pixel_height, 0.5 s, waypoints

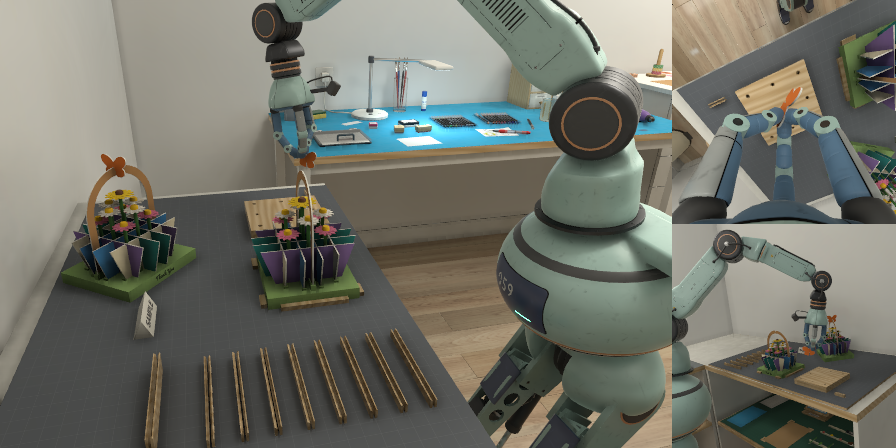R -72 322 1070, 16 98 -12, -64 1 -77, 0, tips 0 -8 146, 5 4 146, -6 4 145. Base. Camera 486, 0 41 91, 100 0 0

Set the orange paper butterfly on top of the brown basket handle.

R295140230499431500522t500520487i476485479m524485479 B500500500
